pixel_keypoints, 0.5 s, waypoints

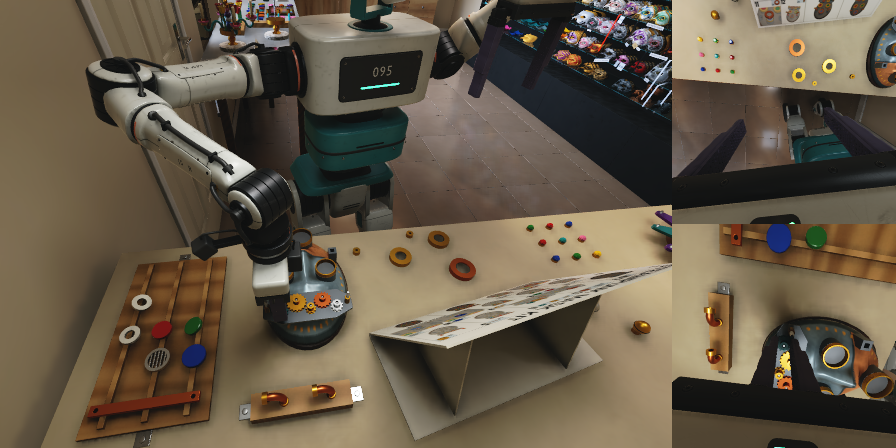R -102 152 571, -3 71 70, -16 -70 70, 19. L 331 -273 621, -4 71 70, -93 24 -29, 128. Base. Camera 610, 4 -71 -70

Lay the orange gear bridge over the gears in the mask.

R430543443 B500500500
